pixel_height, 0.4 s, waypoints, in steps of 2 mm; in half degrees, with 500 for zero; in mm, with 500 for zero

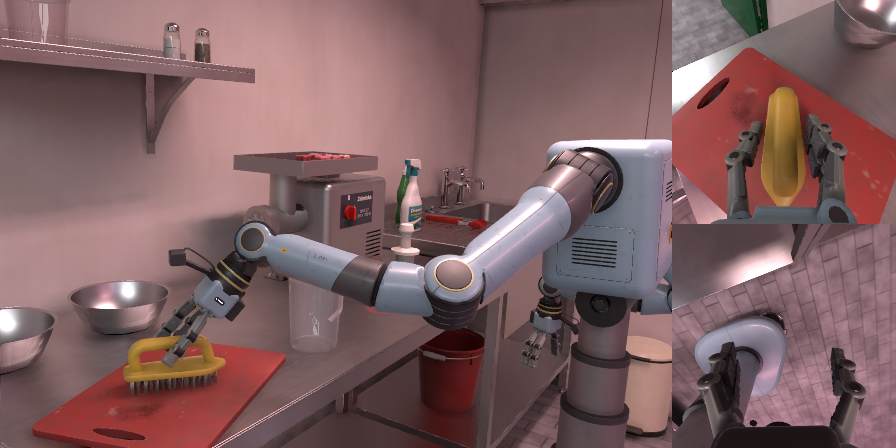R 602 656 1602, -1 100 7, 78 -3 62, 104. L -261 390 934, -62 76 -21, -34 -2 94, 55. Camera 1311, 1 18 98, 100 -4 0

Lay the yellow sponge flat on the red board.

R541359328499500500500 L180317489500499500511
